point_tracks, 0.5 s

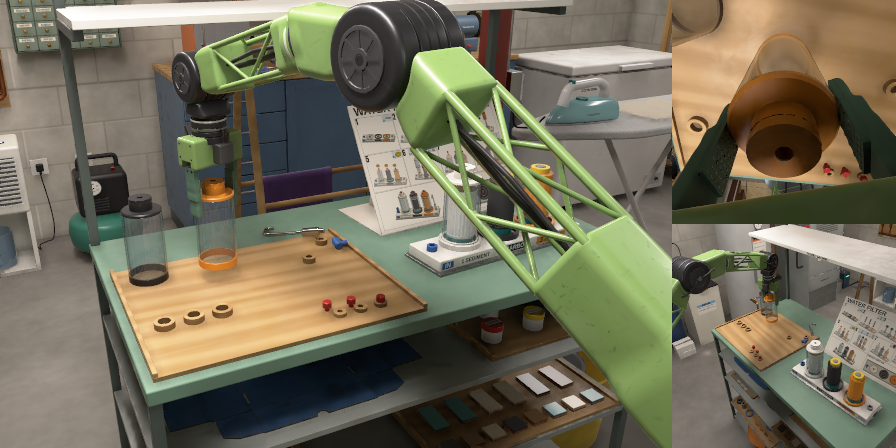R -224 -32 1251, 0 92 38, 65 -29 70, 73. Base. Camera 592, 0 -93 -38
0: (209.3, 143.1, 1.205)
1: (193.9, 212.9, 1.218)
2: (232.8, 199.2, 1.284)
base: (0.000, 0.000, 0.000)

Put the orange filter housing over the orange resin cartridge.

0: (266.4, 120.3, 1.173)
1: (258.9, 192.8, 1.183)
2: (278.7, 179.1, 1.253)
